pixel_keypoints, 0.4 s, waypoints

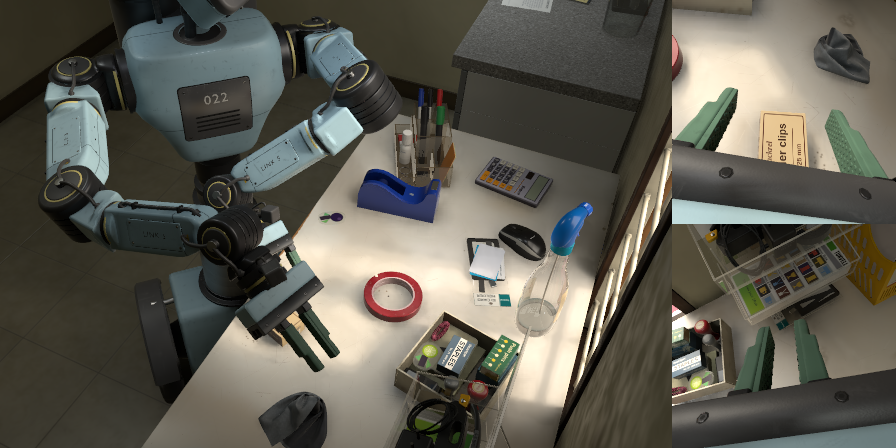R -18 181 903, 60 80 1, -68 52 -51, 20. L -90 126 1168, 49 87 -4, -79 43 -45, 82. Camera 1004, 1 -71 -71

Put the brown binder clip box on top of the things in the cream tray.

R418586472482680471459708471 L390513508407617509448571515
